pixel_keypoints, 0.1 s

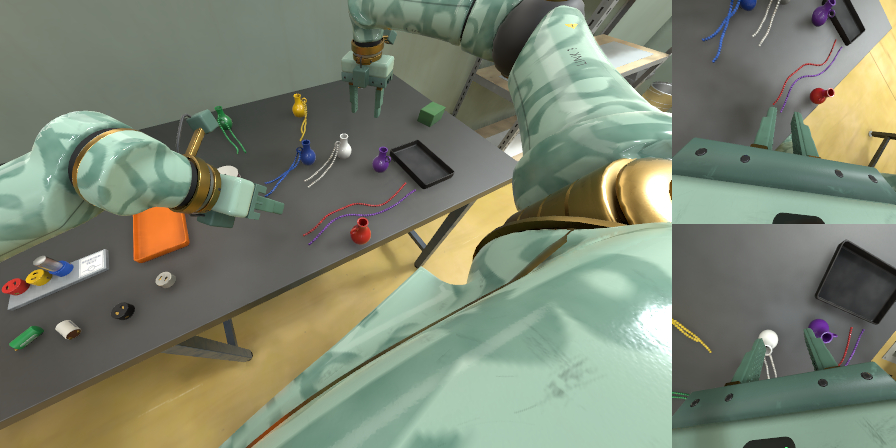R 80 -306 598, 9 53 84, 88 35 -31, 54. L -116 -32 396, 43 11 90, 87 22 -44, 22. Camera 470, 0 -55 -83

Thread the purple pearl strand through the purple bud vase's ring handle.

R533251490518327486545331493 L391439540456471532438462530
